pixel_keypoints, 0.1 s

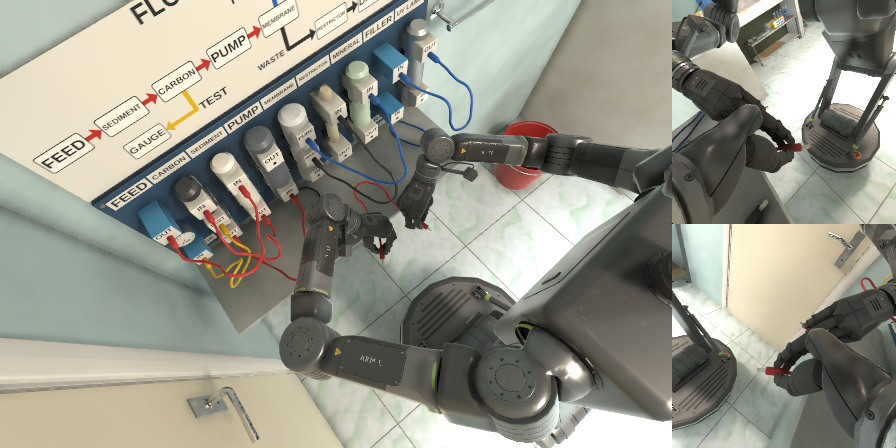R 229 -6 990, 23 50 83, -63 73 -27, 6, tips 14 35 125, 24 55 126, 6 56 126, -10 43 56, -22 42 51. L 121 66 961, 22 58 78, -95 30 4, 5, tips 14 -35 125, 25 -54 126, 5 -57 126, -10 -43 56, -22 -42 51. Base. Camera 972, -11 -36 -92

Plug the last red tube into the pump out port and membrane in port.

R595478459583500475581507476t502520493i498490496m499491496r500499500l501499500 L542521424541542452547540451t502482494i497510496m500509496r500500500l501501501 B500500500
